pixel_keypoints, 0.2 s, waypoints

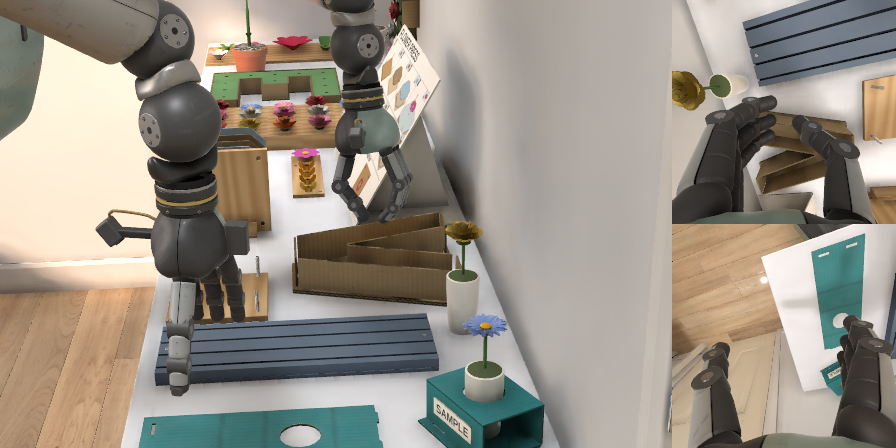R -139 118 1138, 3 92 39, 15 -39 91, 126, tips 0 -75 145, 23 74 147, 0 74 147, -23 74 147. L 56 -20 1603, 11 98 19, -96 6 27, 18, tips 0 19 145, 23 -17 146, 0 -17 146, -23 -17 146. Camera 771, -3 -92 -39

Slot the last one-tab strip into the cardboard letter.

R354511500344727500381623500 L499357489491483490519483486t500500500i500501500m500501500r500500500
